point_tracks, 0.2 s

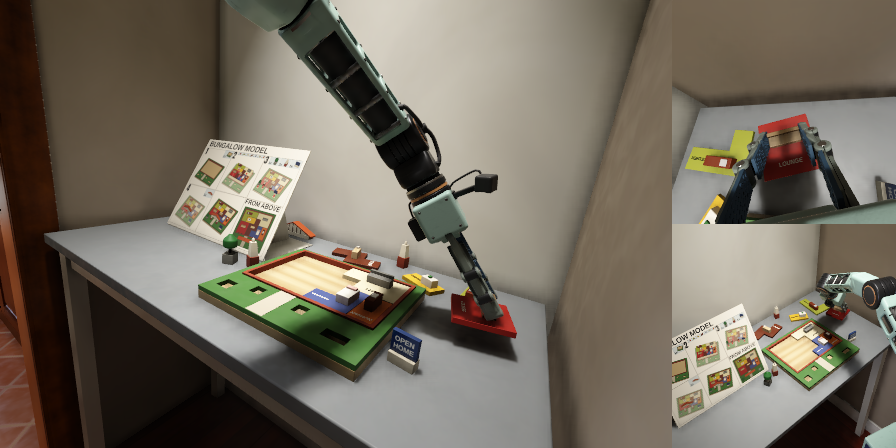R 240 116 491, 49 87 2, -33 20 -92, 49. Base. Camera 283, 10 -96 -24
0: (449.0, 230.1, 0.489)
1: (482.9, 287.1, 0.523)
2: (487.9, 305.4, 0.459)
base: (0.000, 0.000, 0.000)

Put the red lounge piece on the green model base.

0: (425.9, 213.6, 0.487)
1: (457.8, 270.4, 0.527)
2: (465.2, 284.9, 0.470)
